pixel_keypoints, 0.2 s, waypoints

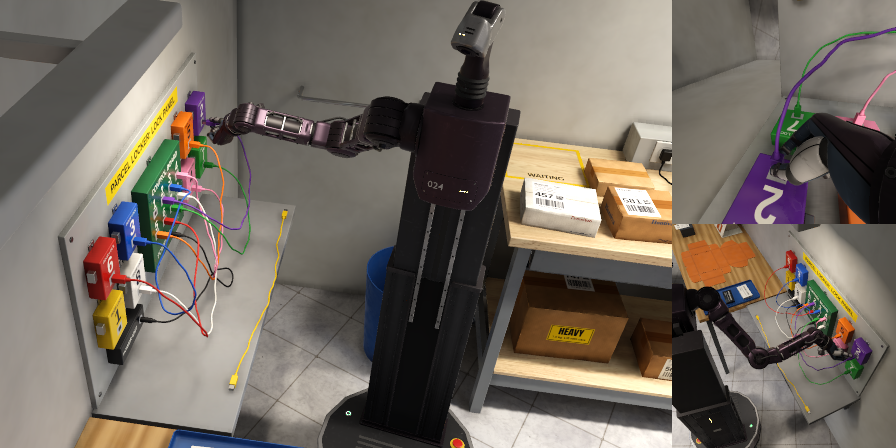R -353 -287 2002, -67 -47 57, -10 82 56, 2, tips 11 28 105, 13 49 106, 5 38 53, -8 35 48, -18 35 43. Base. Camera 2152, 8 -80 -59

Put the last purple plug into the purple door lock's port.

R401374500375346501375352499t502514496i502487495m500500500r500499500l500500500 B500500500
